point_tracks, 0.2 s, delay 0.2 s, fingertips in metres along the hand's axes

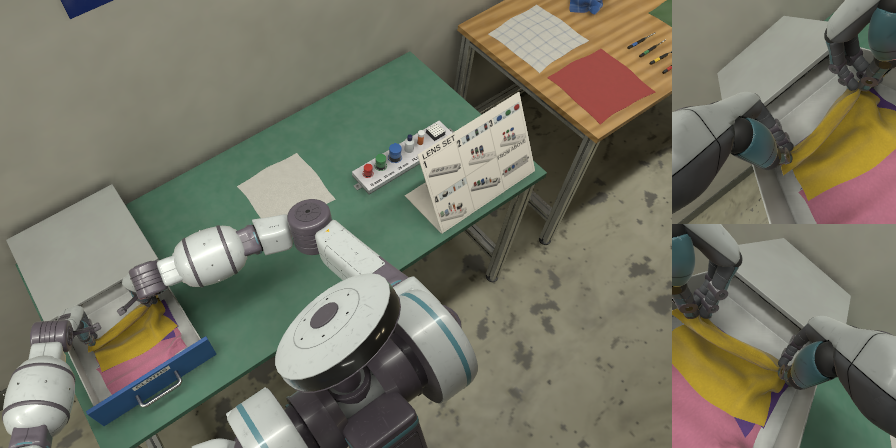R -552 231 1821, 12 61 78, -68 -53 51, 0, tips 23 62 150, 30 80 154, 6 55 152. L -704 324 1770, 11 61 79, 42 69 -59, 0, tips 20 -47 154, 30 -63 155, 6 -59 154. Base. Camera 1742, -5 -53 -85
0: (132.5, 279.5, 1.727)
1: (149.4, 303.6, 1.815)
2: (145.8, 299.6, 1.826)
3 thumb: (0.023, 0.062, 0.150)
4 index: (0.030, 0.080, 0.154)
5 middle: (0.006, 0.055, 0.152)
10: (70.2, 315.8, 1.676)
11: (89.7, 339.1, 1.764)
12: (88.4, 333.5, 1.776)
13 thumb: (0.020, -0.047, 0.154)
14 index: (0.030, -0.063, 0.155)
15 middle: (0.006, -0.059, 0.154)
base: (0.000, 0.000, 0.000)

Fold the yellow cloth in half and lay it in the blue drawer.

0: (135.4, 284.5, 1.734)
1: (155.0, 313.1, 1.806)
2: (151.9, 309.7, 1.819)
3 thumb: (0.023, 0.070, 0.147)
4 index: (0.029, 0.074, 0.152)
5 middle: (0.006, 0.055, 0.151)
10: (74.1, 320.6, 1.684)
11: (95.6, 349.1, 1.755)
12: (94.9, 344.2, 1.770)
13 thumb: (0.023, -0.071, 0.146)
14 index: (0.029, -0.049, 0.150)
15 middle: (0.007, -0.055, 0.152)
